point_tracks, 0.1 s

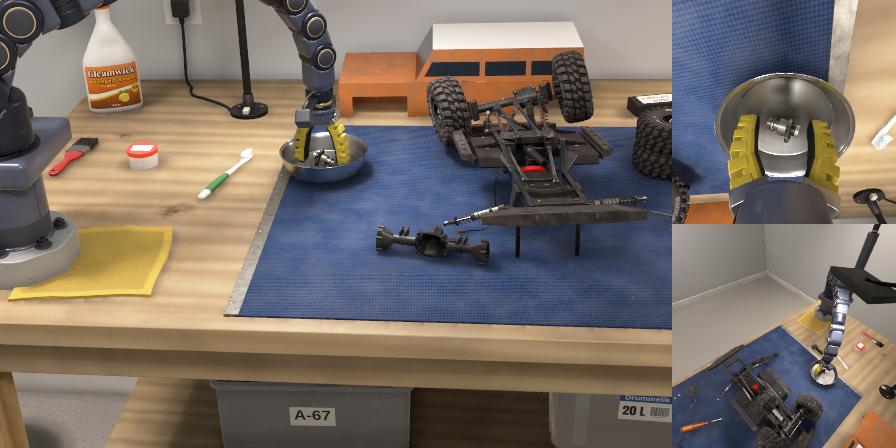R -23 -116 1670, 4 88 46, -94 -13 32, 51. Camera 712, -4 -88 -46
0: (318.0, 85.4, 1.615)
1: (341.4, 155.7, 1.659)
2: (301.6, 151.2, 1.682)

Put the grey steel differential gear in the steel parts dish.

0: (317.3, 66.9, 1.600)
1: (340.6, 138.3, 1.645)
2: (301.3, 134.1, 1.667)
